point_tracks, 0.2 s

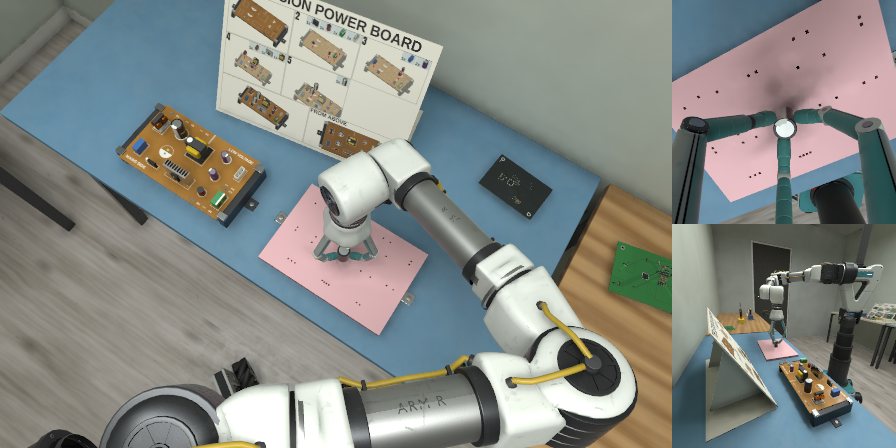R 15 50 977, -2 34 94, 2 94 -34, 23, tips 0 -16 200, 16 9 200, -16 9 200. Base. Camera 983, 3 -34 -94
0: (345.4, 228.4, 0.864)
1: (342.6, 238.6, 0.984)
2: (343.1, 259.9, 0.970)
3: (0.000, -0.016, 0.200)
4: (0.016, 0.009, 0.200)
5: (-0.016, 0.009, 0.200)
base: (0.000, 0.000, 0.000)

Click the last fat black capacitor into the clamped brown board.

0: (345.4, 228.4, 0.864)
1: (342.7, 242.4, 0.982)
2: (343.1, 255.9, 0.973)
3: (0.000, -0.014, 0.200)
4: (0.012, 0.007, 0.198)
5: (-0.013, 0.008, 0.199)
